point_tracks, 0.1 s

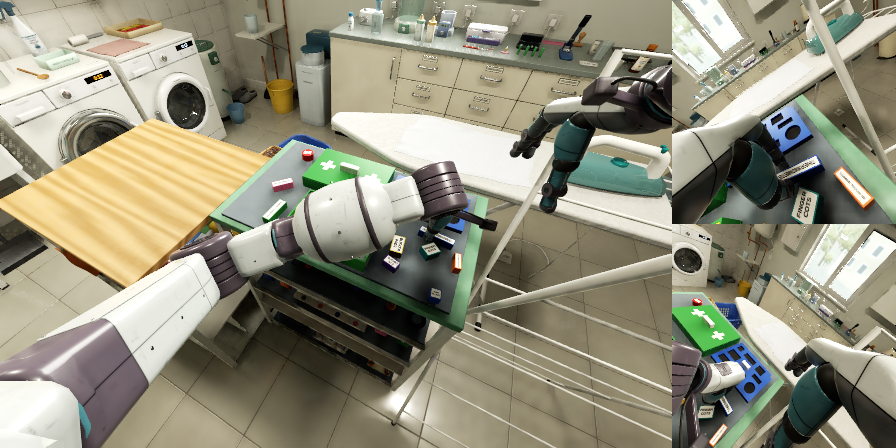R 348 -89 465, 0 64 77, 14 -76 64, 119, tips 21 -14 152, 30 130 154, 6 130 155. L 242 17 681, 0 65 76, -44 68 -58, 4, tips 21 -39 153, 25 -73 155, 8 -54 88. Camera 575, 0 -64 -77
0: (582.5, 104.6, 0.373)
1: (548.4, 200.0, 0.420)
2: (521.4, 149.1, 0.509)
3: (0.021, -0.014, 0.152)
4: (0.030, 0.130, 0.154)
5: (0.006, 0.130, 0.155)
10: (444.0, 195.5, 0.590)
11: (428.1, 232.7, 0.674)
12: (430.3, 226.3, 0.688)
13: (0.021, -0.039, 0.153)
14: (0.025, -0.073, 0.155)
15: (0.008, -0.054, 0.088)

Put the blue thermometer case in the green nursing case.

0: (582.7, 104.5, 0.372)
1: (548.5, 200.0, 0.420)
2: (521.5, 148.9, 0.508)
10: (443.1, 186.7, 0.570)
11: (427.0, 225.4, 0.656)
12: (428.9, 219.8, 0.668)
13: (0.023, -0.051, 0.150)
14: (0.026, -0.062, 0.151)
15: (0.008, -0.054, 0.084)
